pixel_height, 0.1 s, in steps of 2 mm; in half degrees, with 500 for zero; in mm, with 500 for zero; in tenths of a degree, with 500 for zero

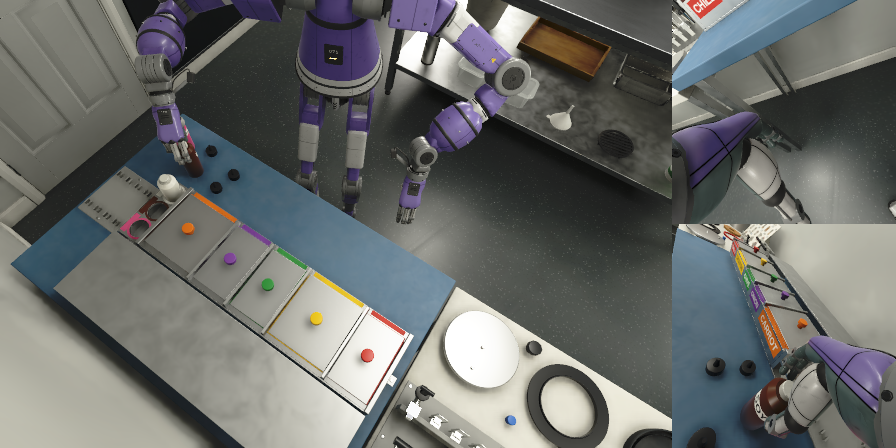R -400 928 697, 0 100 0, 18 0 -98, 59, tips 15 10 124, 24 84 125, 7 84 126, -10 40 66. L 258 1144 655, 4 97 24, 16 -25 96, 96, tips 15 12 123, 21 -106 124, 4 -106 125, -13 -107 122. Base. Camera 1894, 3 89 45, 100 -3 0

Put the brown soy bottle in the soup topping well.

R185151477500500500488t500507499i499496500m500497499r500500499 L402202375 B500500500
